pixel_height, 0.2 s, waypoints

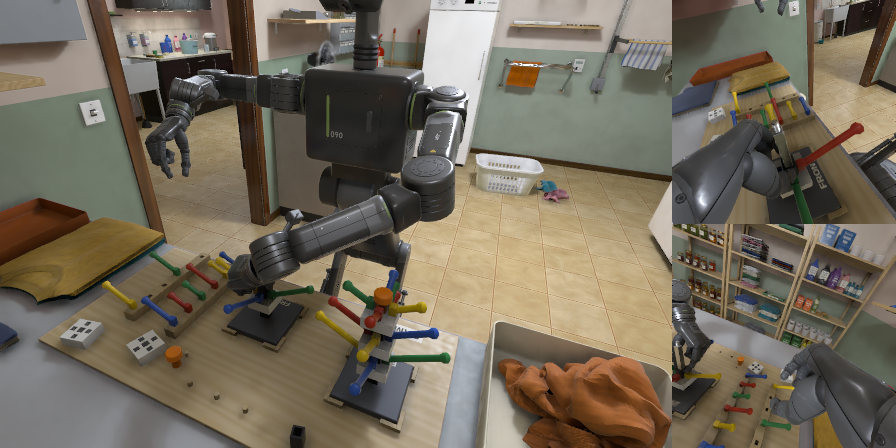R -374 338 814, 21 91 -37, -43 -25 -87, 18, tips 15 24 125, 15 70 125, 6 44 75, -10 40 66, -22 39 60. L -152 523 626, 17 90 40, 92 0 -40, 6, tips 15 -32 124, 16 -62 125, 7 -43 64, -10 -40 58, -21 -38 54. Base. Camera 644, 1 50 86, 100 -2 0

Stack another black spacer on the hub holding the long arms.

R166184283502515498521t500483500i500517500m500500499r500500500l500500500 L261283121500500500501t500501500i499499500m500500500r500500500l500498500 B500500500
